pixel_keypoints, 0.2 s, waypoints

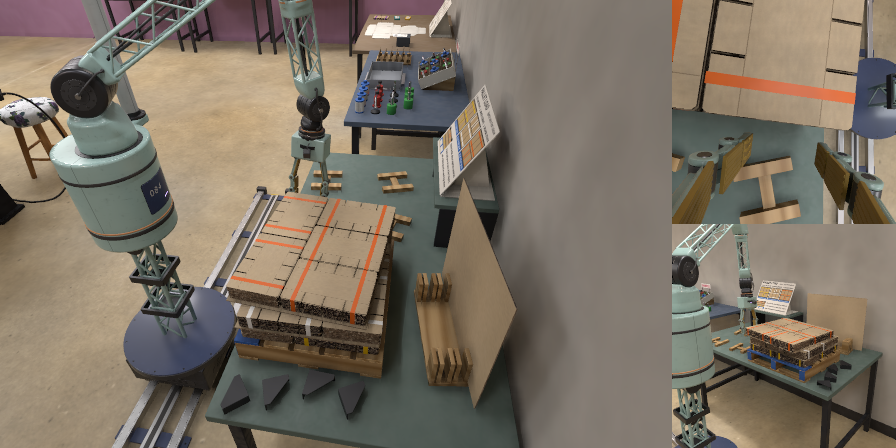R -101 -101 1501, -8 84 54, -96 -21 19, 90. Base. Camera 1055, -3 -78 -63

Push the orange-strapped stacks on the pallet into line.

R473415498 B500500500
